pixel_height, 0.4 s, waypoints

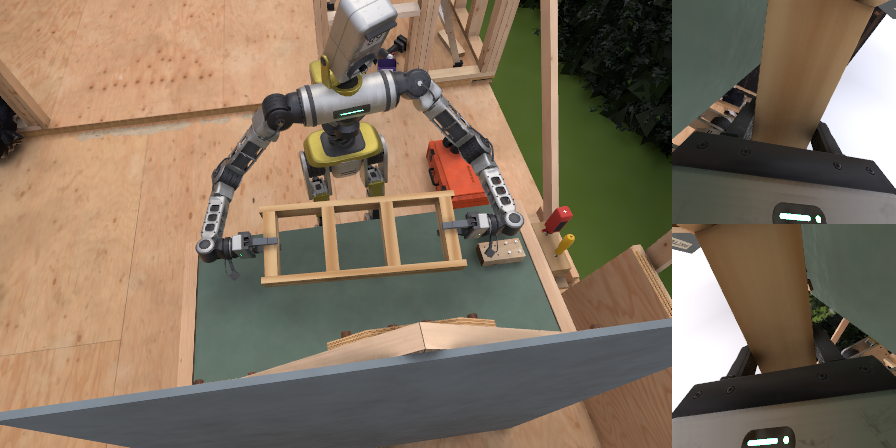R -229 1147 634, 100 -1 8, -1 97 23, 64. L 284 1148 674, -100 1 -8, 1 -97 -24, 64. Base. Camera 1317, -3 85 52, 100 4 0

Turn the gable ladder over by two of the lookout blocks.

R273243170466500498484 L442228171465500498484 B500500500
